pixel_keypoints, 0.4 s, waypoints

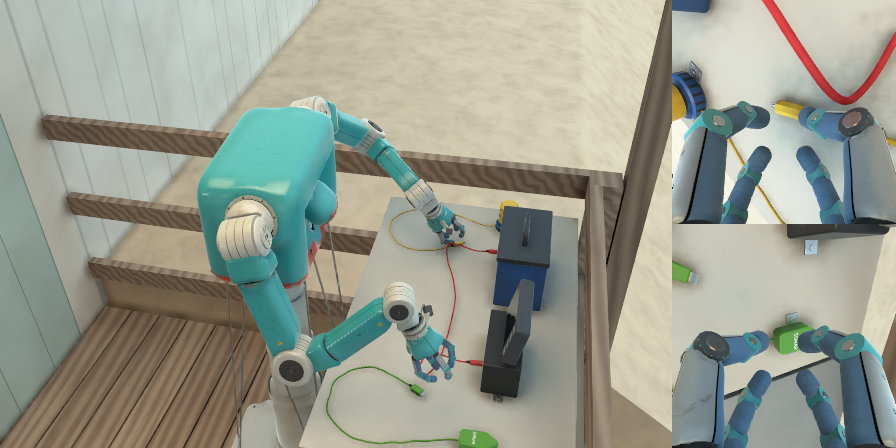R 239 332 1610, 49 77 42, 39 24 -89, 34, tips 0 -24 123, 23 0 123, 0 23 123, -24 0 123. L 364 34 2198, 56 56 61, -33 83 -45, 35, tips 0 24 123, 24 0 123, 0 -24 123, -24 0 123. Base. Camera 1395, -4 -80 -60

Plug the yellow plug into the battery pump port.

R580661500599710498609723502t500500500i500500500m500499500r500500500 L602492505617537504623512506t500501500i500500500m500500500r499500500 B500500500
